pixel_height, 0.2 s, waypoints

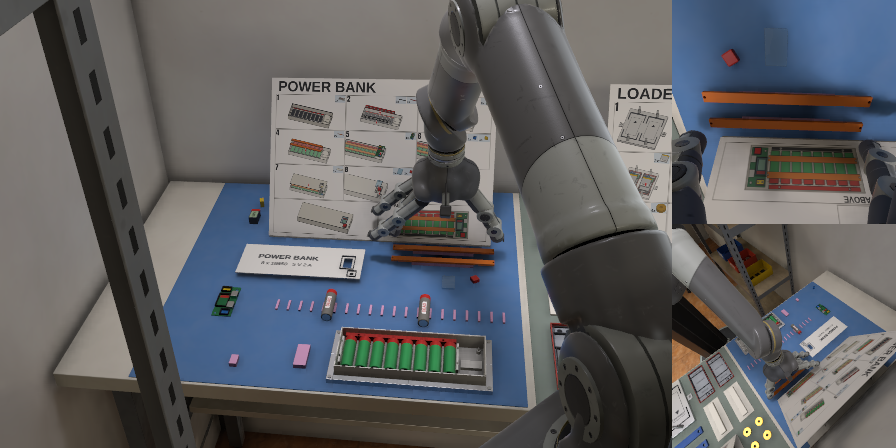R 155 808 1130, 4 98 19, -99 0 17, 152, tips 0 -93 176, 30 123 158, 0 91 179, -30 125 157. Base. Camera 860, -3 57 82, 100 5 0

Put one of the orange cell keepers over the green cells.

R443228051502497500500t500500501i500502499m500499500r500499501 B499500500
